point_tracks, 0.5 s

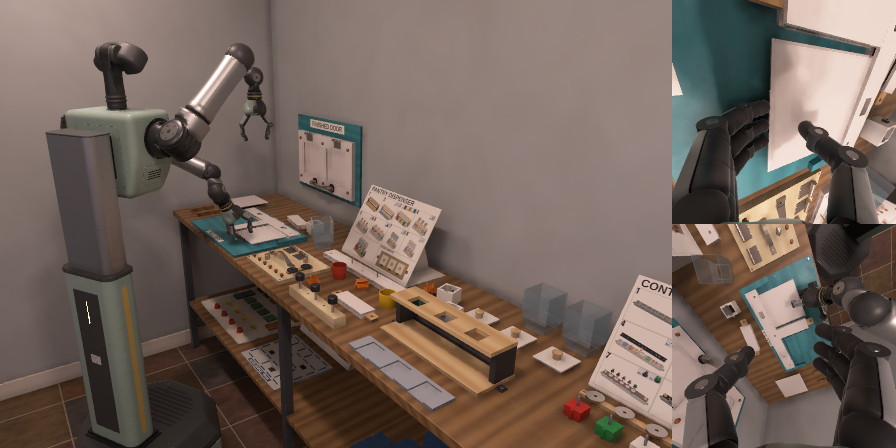R -327 -361 2122, -1 95 32, -97 7 -23, 69, tips 0 -44 145, 23 43 146, 0 42 147, -23 43 147. L -394 41 2244, 40 75 53, 73 -61 30, 33, tips 0 26 145, 23 -25 146, 0 -25 146, -23 -25 146. Base. Camera 1619, 0 -95 -32
0: (254.0, 105.2, 2.084)
1: (266.0, 134.7, 2.132)
2: (244.2, 135.4, 2.111)
3: (0.000, -0.044, 0.145)
4: (0.023, 0.043, 0.146)
5: (0.000, 0.042, 0.147)
6: (-0.023, 0.043, 0.147)
10: (230.1, 211.6, 2.180)
11: (249.0, 228.8, 2.252)
12: (239.4, 236.3, 2.236)
13: (0.000, 0.026, 0.145)
14: (0.023, -0.025, 0.146)
15: (0.000, -0.025, 0.146)
16: (-0.023, -0.025, 0.146)
base: (0.000, 0.000, 0.000)

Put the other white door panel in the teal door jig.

0: (253.9, 105.2, 2.084)
1: (265.9, 134.7, 2.132)
2: (244.3, 135.4, 2.111)
6: (-0.023, 0.042, 0.147)
10: (225.0, 205.7, 2.161)
11: (243.4, 223.8, 2.232)
12: (235.3, 230.1, 2.218)
13: (0.000, 0.021, 0.145)
14: (0.023, -0.020, 0.146)
15: (0.000, -0.021, 0.146)
16: (-0.023, -0.020, 0.146)
